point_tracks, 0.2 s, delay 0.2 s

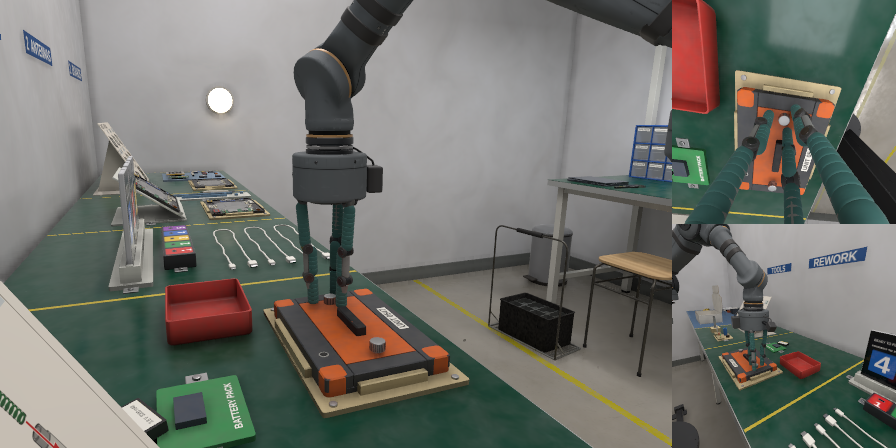R -9 98 673, 0 98 22, 30 -21 93, 32. Base. Camera 286, 0 -98 -22
0: (328.7, 209.2, 0.647)
1: (322.9, 297.9, 0.649)
2: (334.4, 285.3, 0.697)
base: (0.000, 0.000, 0.000)

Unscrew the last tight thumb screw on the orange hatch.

0: (328.8, 209.2, 0.647)
1: (325.9, 294.6, 0.661)
2: (331.7, 288.3, 0.685)
